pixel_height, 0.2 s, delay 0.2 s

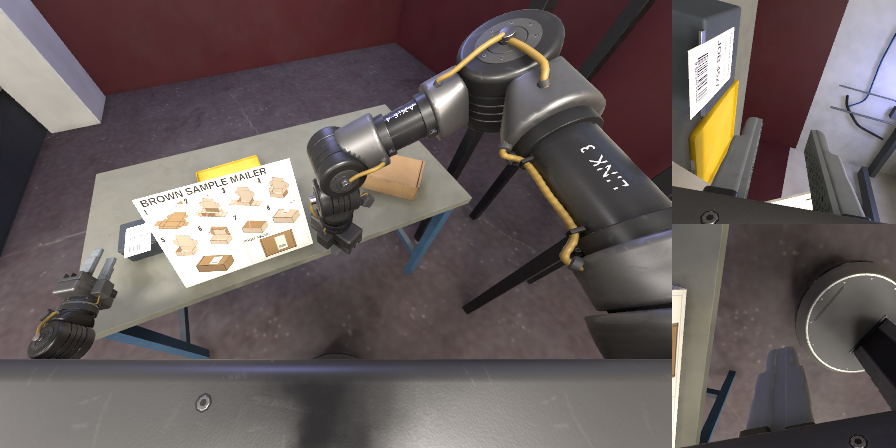R 0 549 295, 0 100 1, 77 0 -64, 0. L -605 588 290, -18 10 98, -4 -99 10, 34. Base. Head 0 56. Camera 763, 0 83 56, 100 0 0

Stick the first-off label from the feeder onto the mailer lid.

R335248214 L125263101504500501496 B500500500 E500500
